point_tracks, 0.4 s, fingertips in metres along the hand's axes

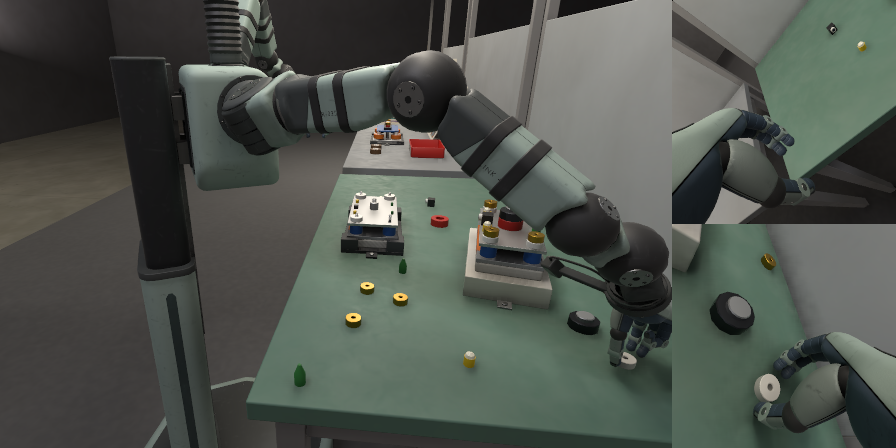R 401 177 580, 0 93 36, 88 -17 44, 37, tips 12 15 104, 20 64 105, 6 65 105, -8 34 55. L -64 -290 1360, 0 93 37, -100 1 -3, 37, tips 12 -15 105, 20 -64 105, 5 -64 105, -8 -34 55. Base. Camera 1248, 1 -93 -37
0: (649.7, 273.9, 0.536)
1: (613.5, 357.6, 0.567)
2: (637.6, 345.1, 0.593)
3 thumb: (0.012, 0.015, 0.104)
4 index: (0.020, 0.064, 0.105)
5 middle: (0.006, 0.065, 0.105)
6 ring: (-0.008, 0.034, 0.055)
10: (314.5, 94.4, 1.316)
11: (306.3, 133.2, 1.359)
12: (324.0, 133.1, 1.361)
13 thumb: (0.012, -0.015, 0.105)
14 index: (0.020, -0.064, 0.105)
15 middle: (0.005, -0.064, 0.105)
16 ring: (-0.008, -0.034, 0.055)
base: (0.000, 0.000, 0.000)

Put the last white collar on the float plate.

0: (648.5, 276.9, 0.539)
1: (616.0, 358.2, 0.573)
2: (633.3, 349.1, 0.591)
3 thumb: (0.012, 0.023, 0.104)
4 index: (0.020, 0.055, 0.105)
5 middle: (0.006, 0.055, 0.105)
13 thumb: (0.012, -0.014, 0.105)
16 ring: (-0.008, -0.034, 0.054)
